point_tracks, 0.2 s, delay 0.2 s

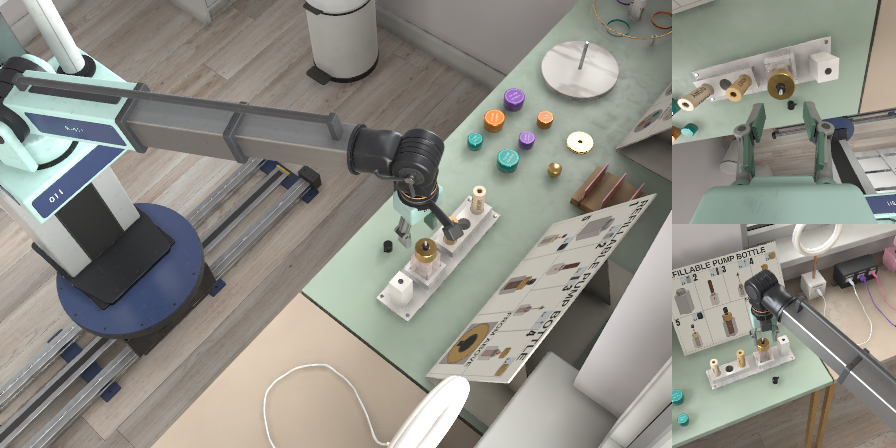R 150 12 1365, 9 50 86, -78 57 -25, 49. Base. Camera 2127, -9 -50 -86
0: (417.0, 194.0, 1.262)
1: (431.1, 218.5, 1.374)
2: (402.4, 240.2, 1.357)
base: (0.000, 0.000, 0.000)

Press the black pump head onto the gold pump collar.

0: (401.2, 184.4, 1.275)
1: (405.2, 204.1, 1.395)
2: (399.3, 236.2, 1.362)
